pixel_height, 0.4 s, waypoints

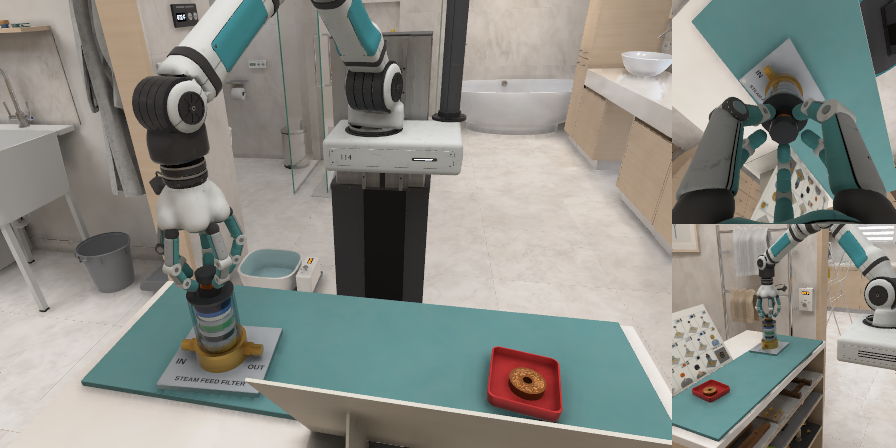R -215 360 556, 0 100 0, 99 0 -13, 45, tips 0 -31 147, 29 -9 147, 18 25 147, -18 25 147, -29 -10 147. Base. Camera 553, -2 46 89, 100 4 0

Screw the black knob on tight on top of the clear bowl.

R205270194500413500499t500500500i500500500m500500500r500500500l500500500
